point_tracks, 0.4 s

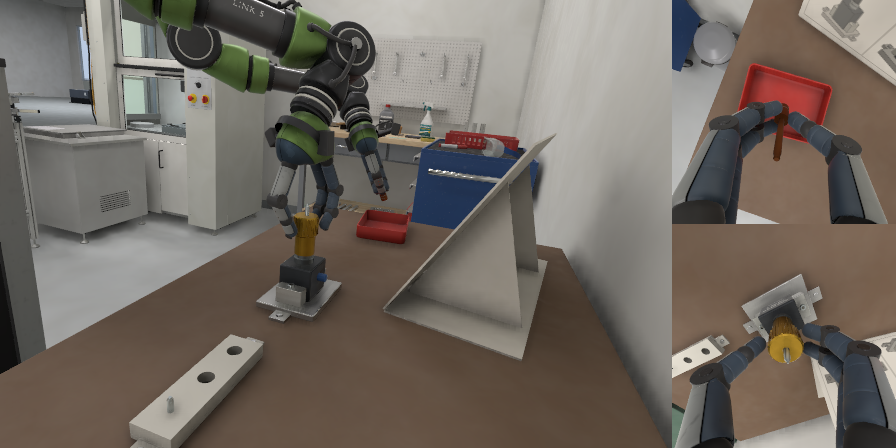R -44 -3 580, -2 95 32, 65 -23 72, 39, tips 0 -29 146, 12 28 146, -12 28 147. L 103 -85 929, 34 90 27, -4 30 -95, 6, tips 0 12 145, 12 -10 146, -12 -11 146. Base. Camera 296, 8 -95 -30
0: (304.7, 136.5, 0.541)
1: (289.7, 225.9, 0.558)
2: (318.8, 216.5, 0.601)
3: (0.000, -0.029, 0.146)
4: (0.012, 0.028, 0.146)
5: (-0.012, 0.028, 0.147)
10: (363.0, 136.4, 0.897)
11: (380.1, 187.4, 0.917)
12: (379.4, 185.0, 0.942)
13: (0.000, 0.012, 0.145)
14: (0.012, -0.010, 0.146)
15: (-0.012, -0.011, 0.146)
base: (0.000, 0.000, 0.000)

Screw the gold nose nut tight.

0: (310.5, 136.3, 0.543)
1: (309.2, 227.5, 0.552)
2: (302.6, 214.9, 0.606)
3: (0.000, -0.028, 0.146)
10: (363.0, 136.3, 0.897)
11: (380.0, 187.1, 0.920)
12: (379.5, 185.3, 0.939)
13: (0.000, 0.008, 0.144)
14: (0.012, -0.007, 0.145)
15: (-0.012, -0.005, 0.144)
